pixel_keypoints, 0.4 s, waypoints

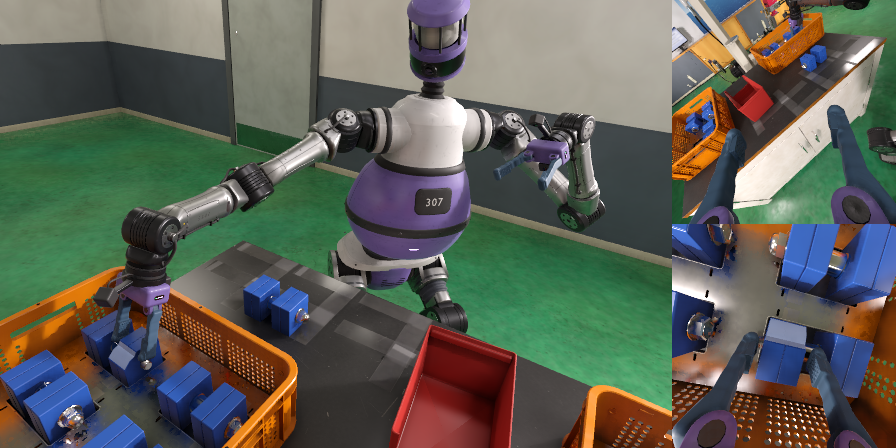R -359 209 712, -24 95 19, -84 -30 45, 62. L 420 -105 914, -75 61 -26, -52 -28 81, 100. Camera 622, 6 -88 -48

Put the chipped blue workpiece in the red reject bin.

R309580499309684507289663492
